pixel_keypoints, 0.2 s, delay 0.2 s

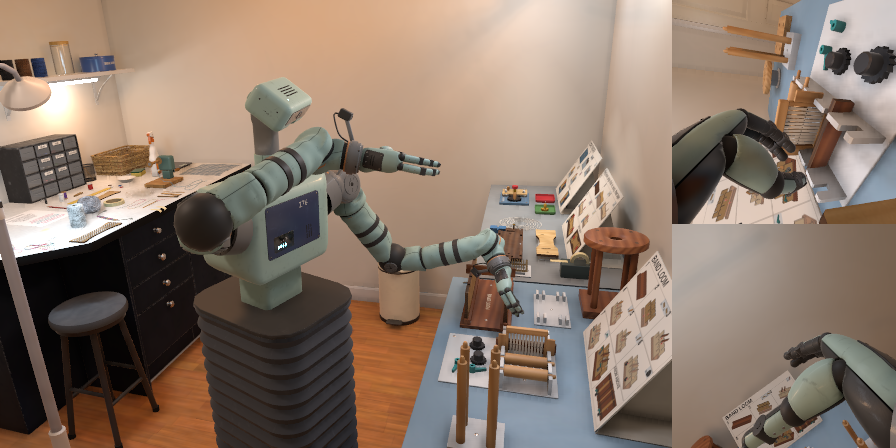R 161 -123 1045, 83 -1 55, 53 32 -79, 81, tips 13 -10 103, 18 89 104, 3 90 105. L 492 230 1437, 55 84 -3, 33 -18 93, 23, tips 12 -22 104, 20 -57 105, 5 -57 105. Base. Camera 818, -6 -94 -33

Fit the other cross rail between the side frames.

R532399500 L659597476686650471686657476t500500500i500500500m500500500 B500500500
